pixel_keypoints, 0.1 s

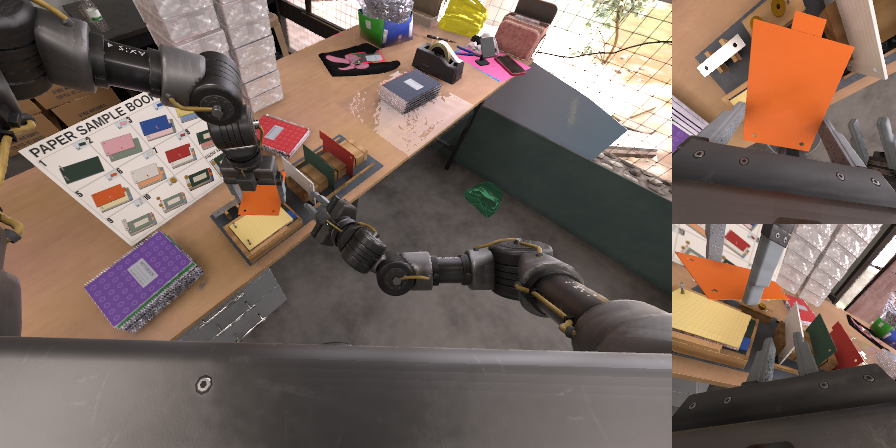R -60 -59 680, -57 -55 61, 52 -82 -25, 26. L -188 -68 660, 0 52 85, 100 3 -1, 100. Base. Camera 1427, 0 -52 -85

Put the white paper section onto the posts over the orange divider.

R507492521474471518485451535 L404418499438477487400460512
